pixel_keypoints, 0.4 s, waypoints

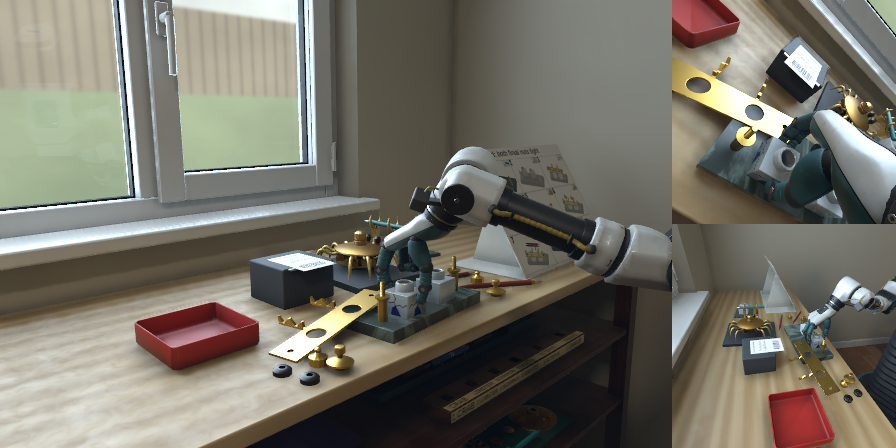R 113 111 868, 2 98 18, -73 -11 68, 47, tips 15 16 125, 23 78 125, 6 78 125, -10 40 66, -21 39 59. Base. Camera 317, -2 -98 -18

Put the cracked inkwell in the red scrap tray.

R568485498580597505556589492t501523495i499488498m499488497r500500496l501501495 B500500499
